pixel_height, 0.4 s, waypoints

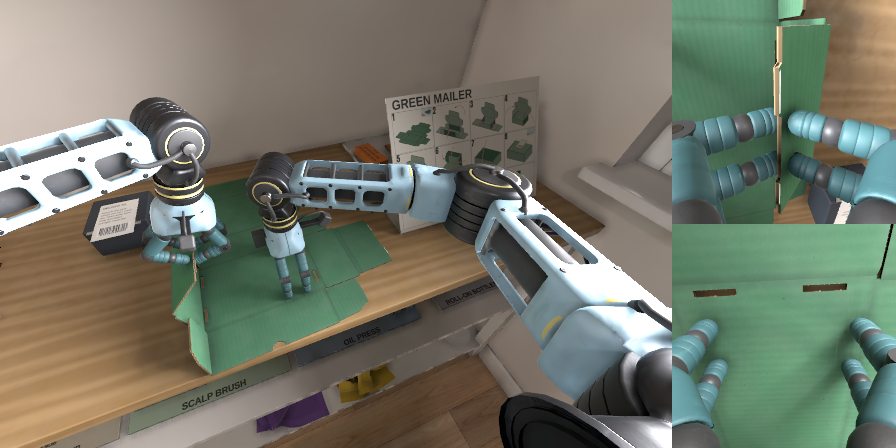R -96 474 347, 0 100 0, 37 0 -93, 98, tips 19 -57 131, 19 57 131, -19 57 131, -19 -57 131. L -243 374 292, -21 97 -9, -89 -23 -40, 1, tips 19 10 106, 19 -7 109, -19 -7 109, -19 11 108. Base. Camera 491, 0 71 71, 100 0 0

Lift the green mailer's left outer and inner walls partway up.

R289266017500500500501t500500500i500501500m500501500r500499500 L153273107509500480549t500527515i500468511m500468511r500529514 B500500500
